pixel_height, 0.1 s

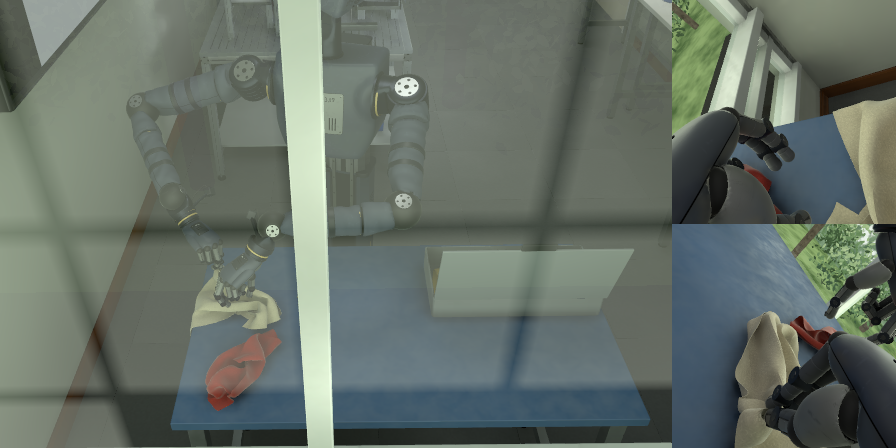R -342 1198 1402, 15 98 -16, 70 -22 -68, 0, tips 16 40 125, 21 51 126, 5 40 122, -10 43 56, -22 42 51. L -264 1161 1239, 0 100 0, 89 0 45, 44, tips 15 -18 124, 23 -76 125, 6 -76 125, -10 -40 66, -22 -39 59. Base. Camera 1272, -1 60 80, 100 2 0

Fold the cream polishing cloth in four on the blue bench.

R217265074494503495500t502531485i498483493m499494496r500500500l501500501 L227297101500513501501t500500500i500500500m500500500r500500500l500500500 B500500500
